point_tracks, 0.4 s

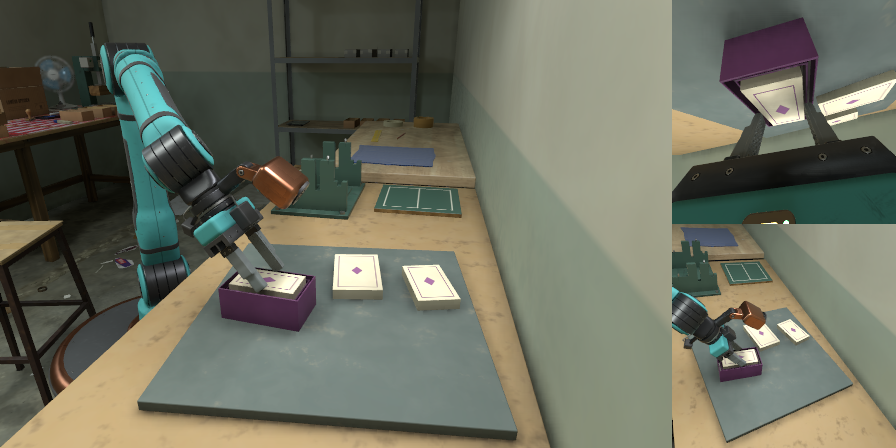R -111 79 691, 59 80 14, 29 -36 89, 56. Camera 421, 0 -93 -37
0: (219.8, 212.4, 0.675)
1: (255.5, 283.5, 0.657)
2: (275.8, 261.6, 0.725)

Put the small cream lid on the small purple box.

0: (220.0, 212.7, 0.675)
1: (254.0, 285.5, 0.653)
2: (277.2, 260.4, 0.730)
